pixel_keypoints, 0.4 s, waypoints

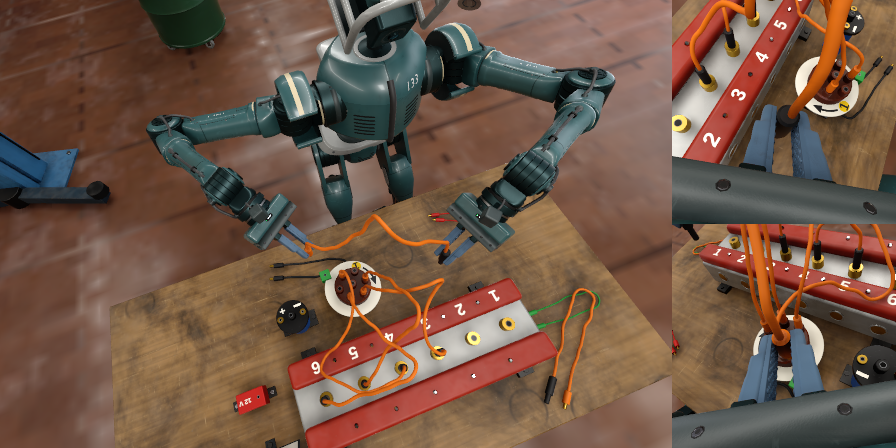R -65 54 675, 74 61 29, -53 79 -32, 14. L 222 62 637, -50 71 50, -58 -70 41, 15. Base. Camera 1711, -7 -43 -90

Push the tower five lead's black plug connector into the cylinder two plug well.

R431528589476561587473571592 L698512452656587432667596444 B500500500
